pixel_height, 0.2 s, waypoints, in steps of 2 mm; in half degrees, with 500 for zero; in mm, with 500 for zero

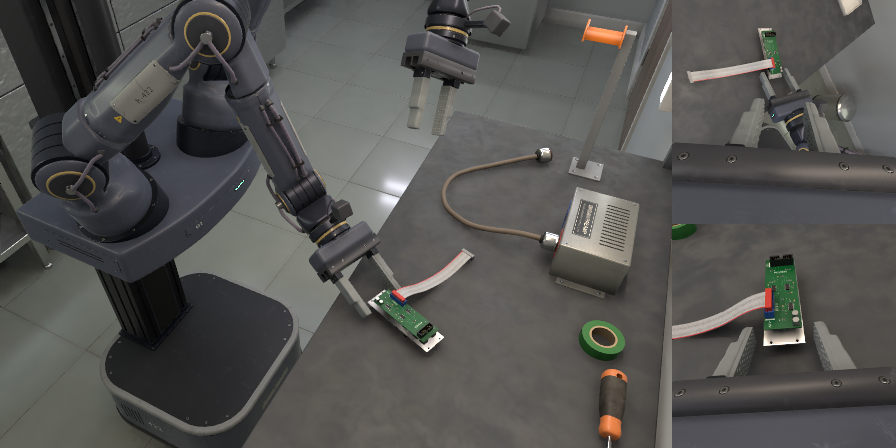R 67 708 572, 58 49 -65, -74 0 -67, 60. L 135 456 702, -20 78 -59, -81 -47 -34, 40. Camera 1576, 0 69 73, 100 0 0

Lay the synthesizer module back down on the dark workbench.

R375292437501500500500 L426123560500500500500
